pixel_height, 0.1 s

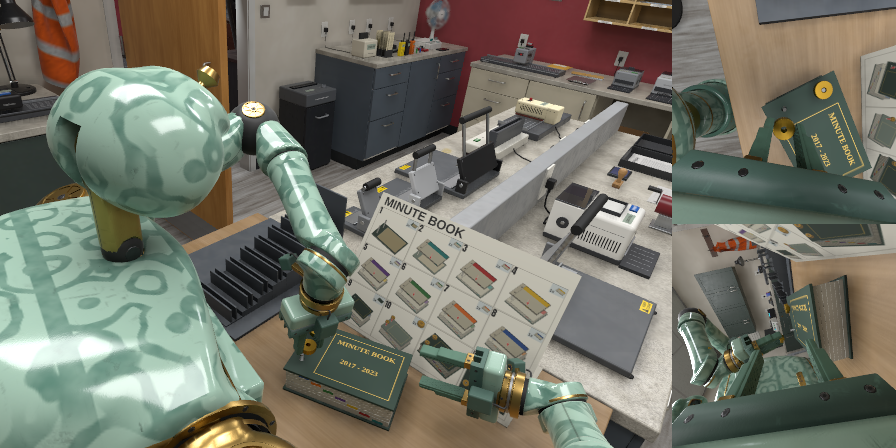R 206 596 550, -88 16 46, 15 99 -7, 60. L 2 597 592, -10 98 19, 88 -1 48, 28. Base. Camera 715, 4 51 86, 100 -8 0

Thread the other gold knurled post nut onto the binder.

R427367118 L308343116500500500472 B500500500
